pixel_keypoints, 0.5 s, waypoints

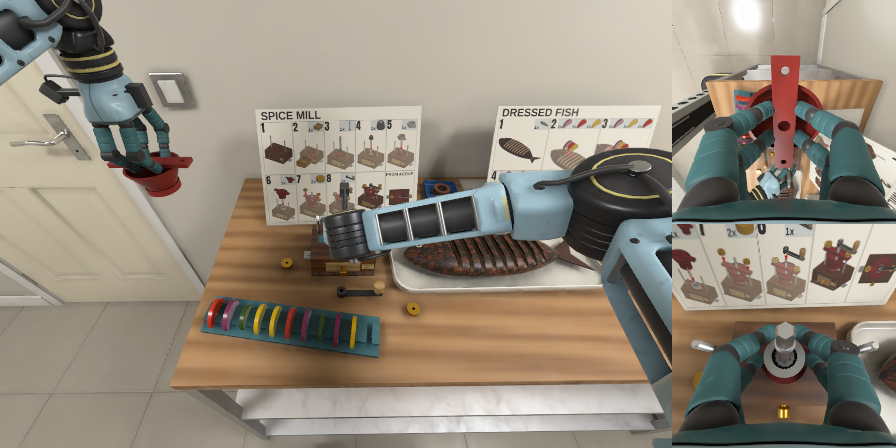R 15 11 628, -2 -2 100, 100 -3 2, 12, tips 19 -14 131, 19 14 131, -19 32 133, -19 -31 133. L -321 -109 465, 0 69 72, 0 -72 69, 16, tips 18 17 131, 19 -16 130, -19 -16 130, -19 16 130. Base. Head 0 46. Camera 553, 0 -69 -72

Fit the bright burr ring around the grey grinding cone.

R508512508501509507511509506i500500500m500502499r500494500 L272293499317397488311408510t500466481i500547457m501548456r500452456 B500500500
